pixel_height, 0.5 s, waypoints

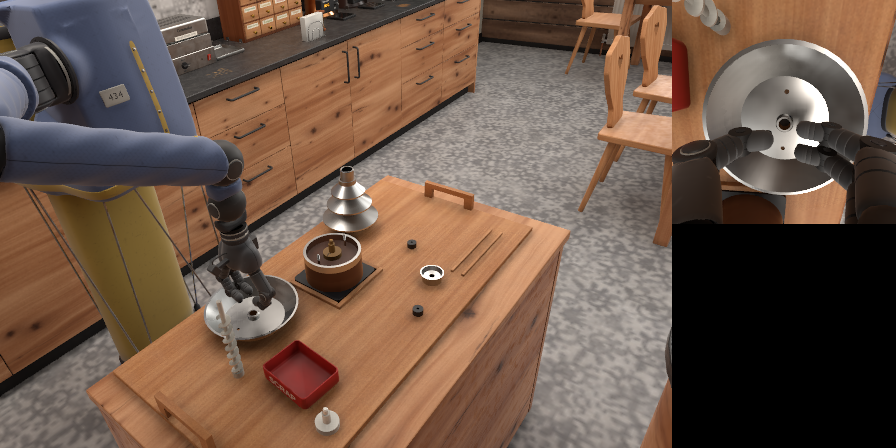R -261 794 903, 2 100 -1, -77 2 64, 25, tips 0 -24 159, 15 23 160, -15 24 160. Base. Camera 863, -4 55 83, 100 8 0

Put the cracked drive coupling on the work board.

R274260146500500501486t500503498i500496499m500497499 B500500500
